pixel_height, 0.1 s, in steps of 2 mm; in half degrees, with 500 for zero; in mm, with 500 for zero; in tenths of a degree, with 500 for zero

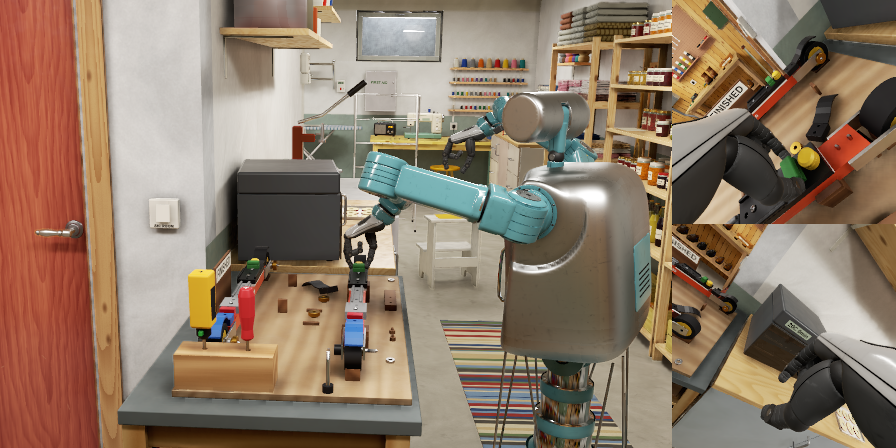R 365 277 2135, -17 98 6, -93 -18 31, 21, tips 15 22 125, 15 72 126, 6 44 74. L 66 495 1807, 0 100 0, 100 0 -5, 15, tips 15 -25 124, 15 -66 126, 6 -45 62. Base. Camera 1495, 0 21 98, 100 -1 0

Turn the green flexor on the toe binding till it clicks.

R454166609500500500501t500500500i500500500m500500500 L358264498500500500485t503469488i505531487m500500501 B500500500
